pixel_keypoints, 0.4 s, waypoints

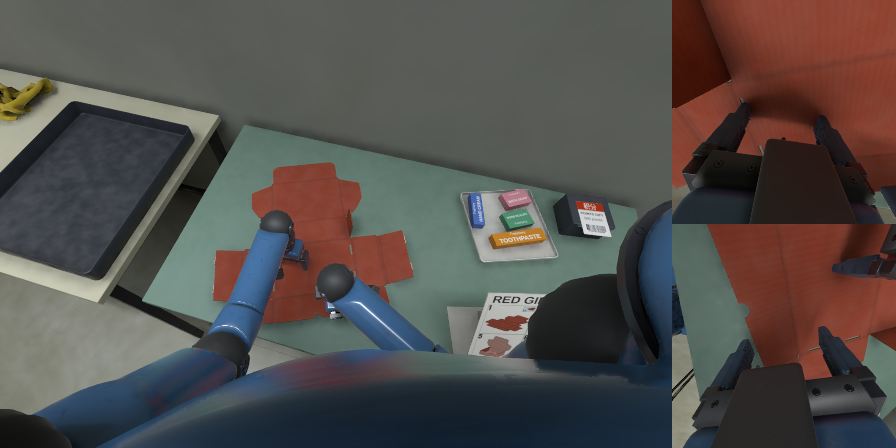R -6 189 854, -2 33 95, -11 -94 32, 94. L -139 110 955, 0 48 88, 97 20 -11, 93. Base. Head -12 61. Camera 904, 0 -49 -87

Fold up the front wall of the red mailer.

R506605548506644545502581541 L447536516472567513434553514 B500500500
